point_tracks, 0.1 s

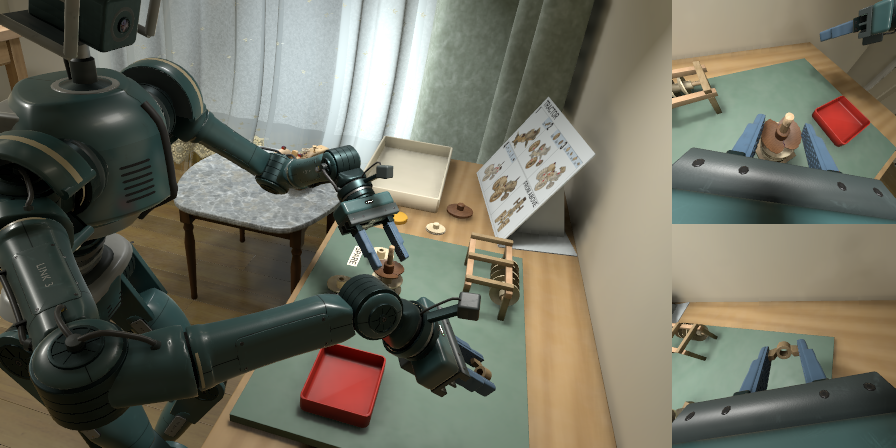R 191 199 698, 73 50 47, 11 59 -80, 37. L 96 62 945, 42 86 -29, -83 23 -51, 52. Base. Camera 1527, 7 -85 -51
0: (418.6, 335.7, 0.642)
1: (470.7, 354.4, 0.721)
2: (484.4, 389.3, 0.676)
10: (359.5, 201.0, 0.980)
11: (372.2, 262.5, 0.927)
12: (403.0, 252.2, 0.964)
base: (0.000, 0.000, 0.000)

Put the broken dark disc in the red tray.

0: (418.6, 335.8, 0.642)
1: (471.8, 357.3, 0.717)
2: (483.1, 386.2, 0.680)
10: (359.5, 201.4, 0.981)
11: (381.0, 260.0, 0.938)
12: (394.6, 255.4, 0.954)
